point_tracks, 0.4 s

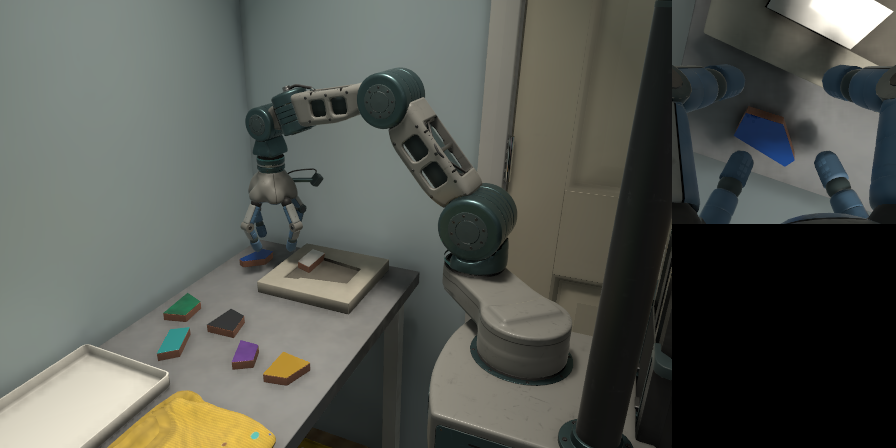R -134 29 1260, 2 92 40, -72 29 -63, 82, tips 0 -51 157, 50 0 157, 0 50 157, -51 0 158. Camera 579, -2 -92 -38
0: (271.6, 185.4, 1.213)
1: (292.7, 229.3, 1.292)
2: (256.5, 243.2, 1.228)
3: (0.000, -0.051, 0.157)
4: (0.050, 0.000, 0.157)
5: (0.000, 0.050, 0.157)
6: (-0.051, 0.000, 0.158)

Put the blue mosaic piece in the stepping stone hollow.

0: (251.1, 185.4, 1.233)
1: (273.9, 229.4, 1.310)
2: (235.6, 241.9, 1.249)
4: (0.051, 0.000, 0.157)
5: (0.000, 0.051, 0.157)
